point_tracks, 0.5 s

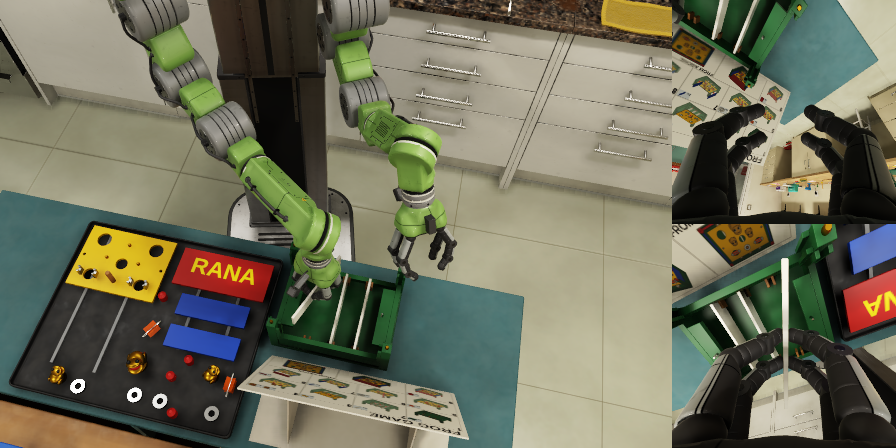R -41 139 1328, -2 50 87, -83 -49 26, 0, tips 19 -6 146, 18 10 146, -18 9 145, -18 -6 146. L 171 78 1184, 14 82 56, 92 -31 23, 43, tips 18 30 146, 18 -29 146, -18 -30 146, -18 29 146. Base. Camera 1363, 0 -51 -86
0: (316.2, 262.2, 1.224)
1: (320.1, 288.9, 1.326)
2: (312.7, 284.1, 1.331)
3: (0.019, -0.006, 0.146)
4: (0.018, 0.010, 0.146)
5: (-0.018, 0.009, 0.145)
6: (-0.018, -0.006, 0.146)
10: (418.6, 212.3, 1.117)
11: (436.6, 257.7, 1.192)
12: (407.9, 268.4, 1.177)
13: (0.018, 0.030, 0.146)
14: (0.018, -0.029, 0.146)
15: (-0.018, -0.030, 0.146)
16: (-0.018, 0.029, 0.146)
base: (0.000, 0.000, 0.000)

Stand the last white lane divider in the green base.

0: (312.5, 270.5, 1.294)
1: (318.1, 295.3, 1.395)
2: (309.6, 293.5, 1.398)
3: (0.019, 0.021, 0.130)
4: (0.018, -0.028, 0.121)
5: (-0.018, -0.026, 0.122)
6: (-0.018, 0.029, 0.121)
10: (419.5, 213.0, 1.119)
11: (436.2, 258.4, 1.194)
12: (407.8, 268.9, 1.179)
13: (0.018, 0.029, 0.146)
14: (0.018, -0.030, 0.146)
